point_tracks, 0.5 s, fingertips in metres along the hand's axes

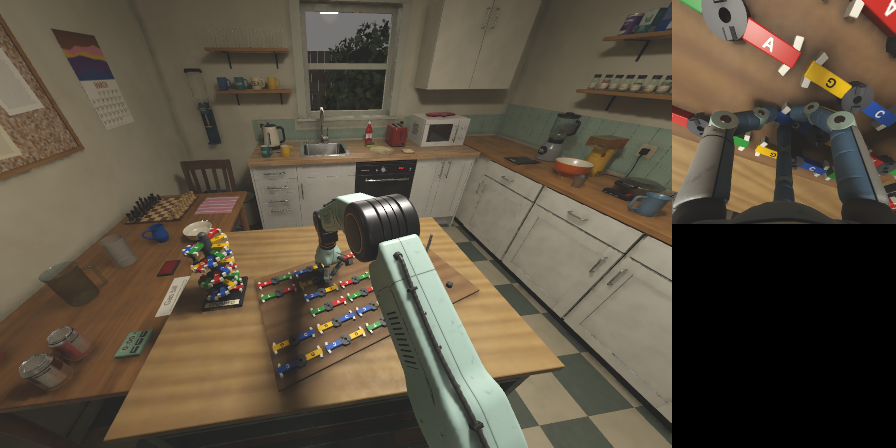R -28 194 856, 1 82 57, -91 24 -34, 18, tips 0 -17 145, 15 8 144, -15 9 144. Base. Head -25 35. Camera 1573, 0 -82 -57
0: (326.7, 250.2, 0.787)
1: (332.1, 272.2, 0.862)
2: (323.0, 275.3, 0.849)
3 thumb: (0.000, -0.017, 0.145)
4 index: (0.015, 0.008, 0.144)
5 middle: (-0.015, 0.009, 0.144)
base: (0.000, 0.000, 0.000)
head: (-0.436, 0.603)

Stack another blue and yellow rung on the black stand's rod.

0: (326.7, 248.4, 0.782)
1: (330.0, 271.4, 0.855)
2: (325.1, 273.0, 0.848)
3 thumb: (0.000, 0.003, 0.134)
4 index: (-0.011, -0.006, 0.126)
5 middle: (0.011, -0.006, 0.126)
head: (-0.433, 0.603)
